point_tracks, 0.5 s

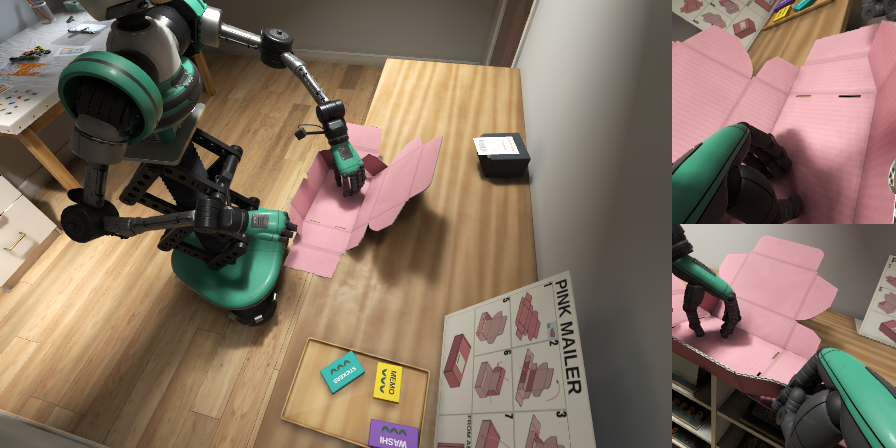R -129 7 957, 32 23 92, 95 -5 -32, 0, tips 21 44 80, 17 46 124, 6 44 74, -10 40 66, -22 39 60. L 21 -108 1067, 0 63 78, -47 -68 56, 29, tips 15 -24 124, 21 -70 125, 4 -68 124, -12 -71 122, -27 -72 109. Base. Camera 1591, -6 -61 -79
0: (264.2, 214.3, 0.847)
1: (283.5, 225.7, 0.960)
2: (290.2, 225.3, 0.954)
3: (0.021, 0.044, 0.080)
4: (0.017, 0.046, 0.124)
5: (0.006, 0.044, 0.074)
6: (-0.010, 0.040, 0.066)
7: (-0.022, 0.039, 0.060)
10: (342.6, 155.5, 0.974)
11: (338.0, 181.7, 1.081)
12: (346.0, 192.1, 1.053)
13: (0.015, -0.024, 0.124)
14: (0.021, -0.070, 0.125)
15: (0.004, -0.068, 0.124)
16: (-0.012, -0.071, 0.122)
17: (-0.027, -0.072, 0.109)
base: (0.000, 0.000, 0.000)

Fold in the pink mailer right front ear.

0: (293.4, 193.0, 0.851)
1: (305.1, 217.0, 0.956)
2: (312.3, 216.5, 0.952)
3: (0.021, 0.045, 0.080)
4: (0.018, 0.049, 0.125)
6: (-0.010, 0.041, 0.066)
7: (-0.022, 0.039, 0.059)
10: (343.3, 158.6, 0.984)
11: (337.5, 182.9, 1.094)
12: (346.8, 195.2, 1.062)
13: (0.015, -0.023, 0.125)
14: (0.021, -0.073, 0.125)
15: (0.004, -0.078, 0.128)
17: (-0.027, -0.073, 0.109)
